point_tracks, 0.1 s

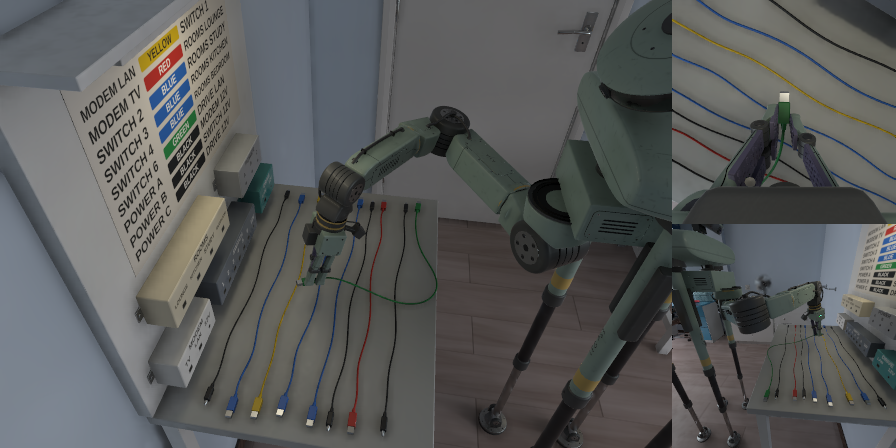R -49 113 1089, -25 78 58, -30 -63 72, 14. Base. Camera 894, 0 -75 -67
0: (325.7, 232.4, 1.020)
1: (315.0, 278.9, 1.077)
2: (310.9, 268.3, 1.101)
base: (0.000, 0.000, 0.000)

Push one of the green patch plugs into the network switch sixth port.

0: (314.4, 218.5, 1.047)
1: (302.3, 260.7, 1.113)
2: (301.4, 254.4, 1.128)
